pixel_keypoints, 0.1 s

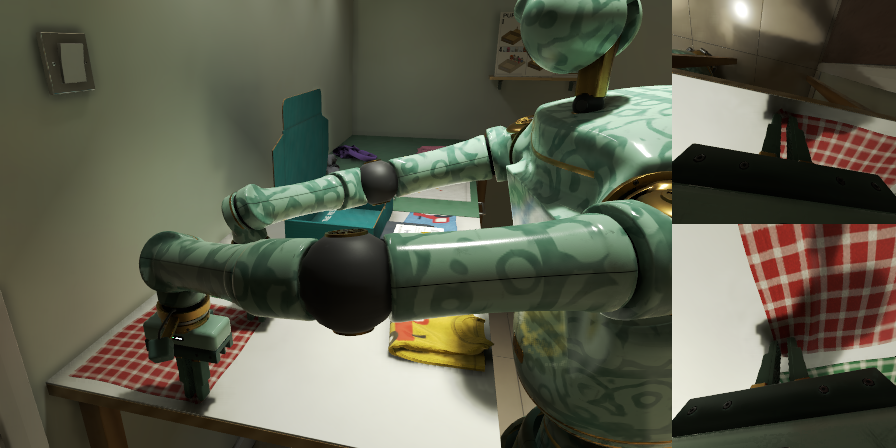R -150 170 862, 0 93 37, -97 -9 24, 12. L -206 244 673, 1 93 37, -96 -9 25, 9. Base. Camera 1266, 0 -93 -37

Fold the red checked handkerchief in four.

R415549503425634504413632503 L348645502351745501367750503
